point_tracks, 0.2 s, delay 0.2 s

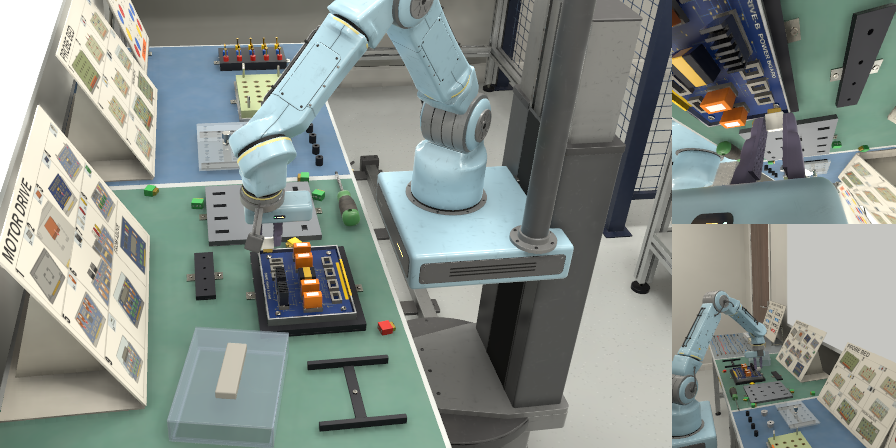R -121 25 1390, -7 71 70, -99 6 -15, 19. Base. Camera 852, 4 -84 -54
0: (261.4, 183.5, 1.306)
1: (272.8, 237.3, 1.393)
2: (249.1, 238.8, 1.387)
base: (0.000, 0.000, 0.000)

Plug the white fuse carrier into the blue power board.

0: (277.0, 219.6, 1.240)
1: (278.8, 249.4, 1.351)
2: (266.2, 250.1, 1.348)
